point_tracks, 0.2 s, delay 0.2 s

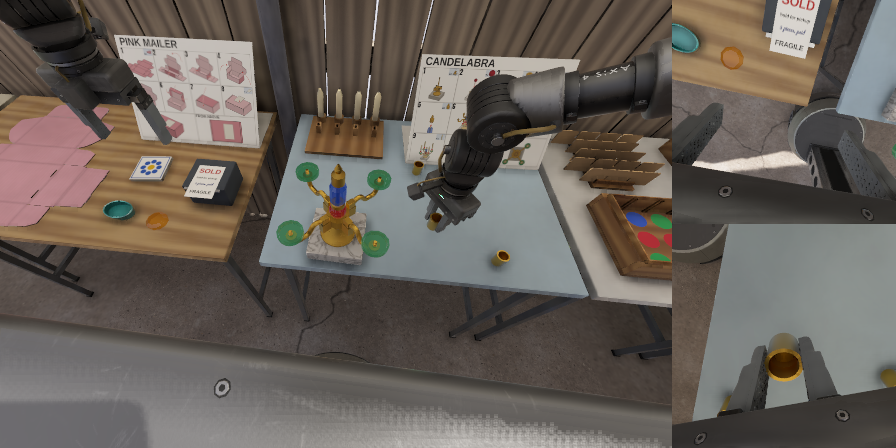R 231 -7 630, 1 54 84, -45 -75 48, 29. L -366 -163 487, 0 54 84, 99 10 -7, 110. Base. Camera 635, 0 -54 -84
0: (452.8, 186.4, 0.529)
1: (441.0, 227.9, 0.618)
2: (427.9, 212.3, 0.642)
10: (78.9, 63.0, 0.387)
11: (166.0, 135.3, 0.483)
12: (98.0, 129.4, 0.492)
base: (0.000, 0.000, 0.000)

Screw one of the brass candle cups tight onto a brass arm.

0: (424.1, 173.4, 0.450)
1: (412.7, 216.3, 0.548)
2: (403.4, 212.1, 0.554)
10: (78.8, 63.2, 0.387)
11: (166.0, 135.4, 0.483)
12: (98.0, 129.6, 0.492)
